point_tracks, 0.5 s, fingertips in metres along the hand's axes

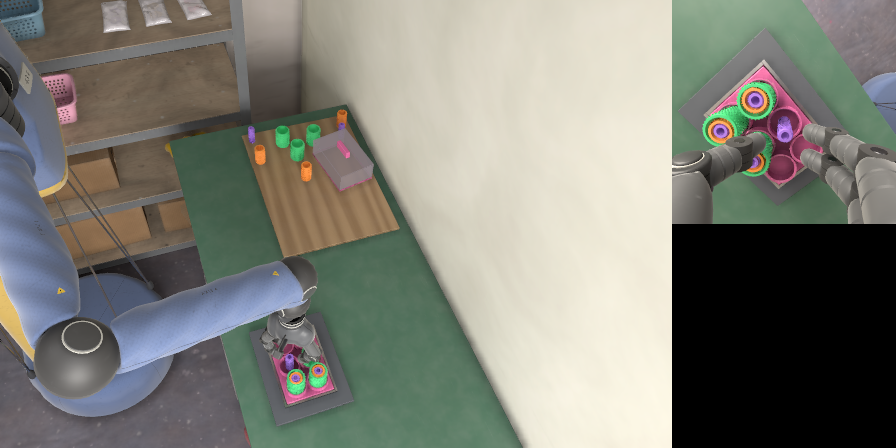R -109 309 1499, -7 58 81, -91 -37 19, 39, tips 0 -32 176, 15 30 178, -15 30 178. Camera 2363, 5 -59 -81
0: (290.4, 329.0, 1.401)
1: (300.8, 355.8, 1.493)
2: (278.9, 345.8, 1.504)
3 thumb: (0.000, -0.032, 0.176)
4 index: (0.015, 0.030, 0.178)
5 middle: (-0.015, 0.030, 0.178)

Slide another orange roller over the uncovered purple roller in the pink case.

0: (293.2, 283.2, 1.446)
1: (303.9, 312.3, 1.537)
2: (282.3, 302.9, 1.549)
3 thumb: (0.000, -0.031, 0.176)
5 middle: (-0.015, 0.031, 0.178)
